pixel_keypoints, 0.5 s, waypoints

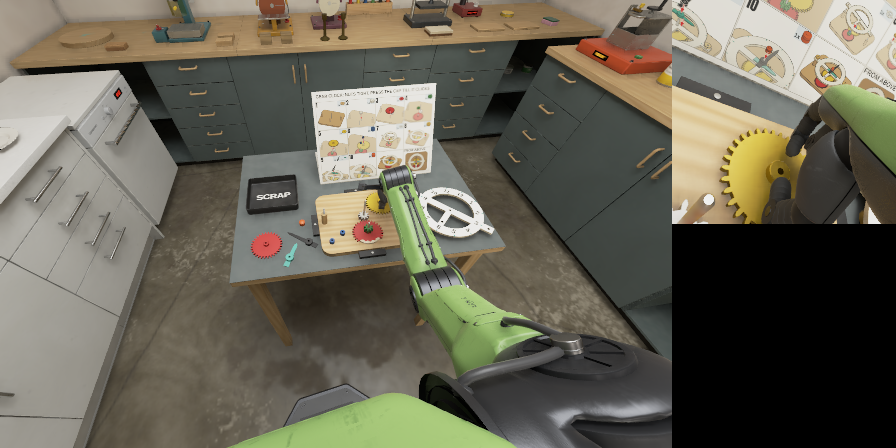R 151 -78 865, 0 59 81, 16 -80 58, 13, tips 18 28 106, 18 67 107, 7 45 63, -10 43 56. Base. Camera 669, 0 -61 -79

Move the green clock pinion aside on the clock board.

R544432398538484404540467416t498489501i499509501m500499510r500498510 B500500500
